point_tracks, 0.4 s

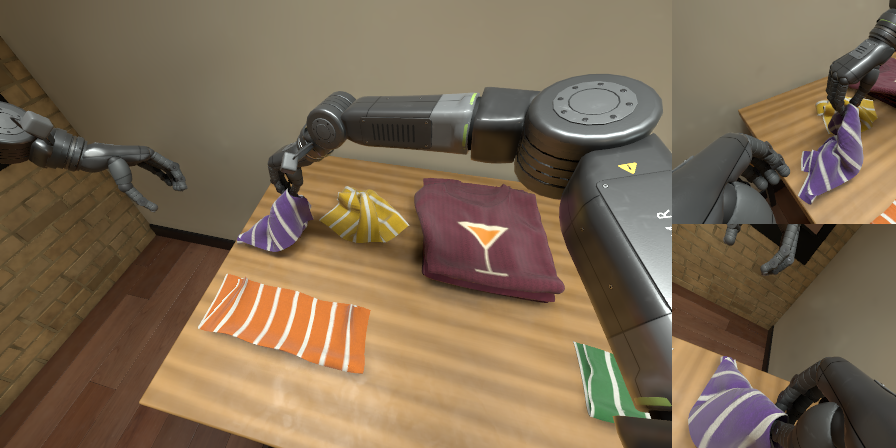R -101 -69 611, -1 65 76, -86 -39 33, 0, tips 16 42 124, 21 58 124, 5 53 126, -12 51 122, -28 53 109. L -340 -59 548, 47 74 47, -47 67 -58, 53, tips 15 -13 124, 21 -81 125, 4 -81 125, -12 -81 122, -28 -83 109. Base. Head 0 46. Camera 1375, -1 -66 -76
0: (282.3, 145.4, 0.520)
1: (293.5, 193.5, 0.608)
2: (286.3, 190.3, 0.615)
3: (0.016, 0.042, 0.124)
4: (0.021, 0.058, 0.124)
5: (0.005, 0.053, 0.126)
6: (-0.012, 0.051, 0.122)
7: (-0.028, 0.053, 0.109)
10: (114.1, 140.4, 0.492)
11: (149.4, 205.1, 0.527)
12: (179.8, 183.0, 0.570)
13: (0.015, -0.013, 0.124)
14: (0.021, -0.081, 0.125)
15: (0.004, -0.081, 0.125)
16: (-0.012, -0.081, 0.122)
17: (-0.028, -0.083, 0.109)
base: (0.000, 0.000, 0.000)
head: (0.000, 0.799)

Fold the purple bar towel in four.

0: (271.5, 113.3, 0.457)
1: (286.6, 172.1, 0.545)
2: (277.9, 169.6, 0.550)
3: (0.019, 0.069, 0.111)
4: (0.021, 0.048, 0.120)
5: (0.005, 0.042, 0.121)
6: (-0.012, 0.052, 0.122)
7: (-0.028, 0.054, 0.109)
10: (108.8, 144.9, 0.491)
11: (148.7, 207.7, 0.523)
12: (177.8, 184.3, 0.567)
13: (0.015, -0.012, 0.124)
16: (-0.012, -0.082, 0.122)
17: (-0.028, -0.082, 0.109)
